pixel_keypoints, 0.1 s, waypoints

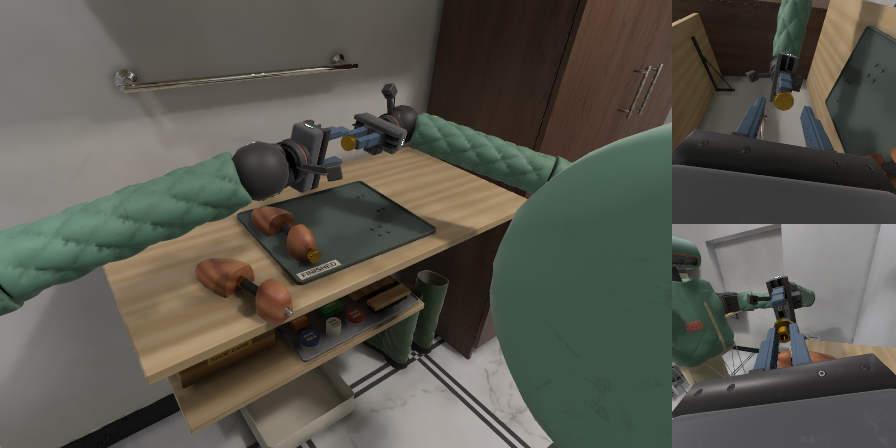R 36 -166 818, -58 33 -74, -79 -47 40, 17. L 4 -146 774, 57 -32 75, -23 82 52, 50. Base. Camera 546, 4 -85 -52

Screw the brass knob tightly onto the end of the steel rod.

R546360500523379502511370499 L468399521503405518511355520 B500500500
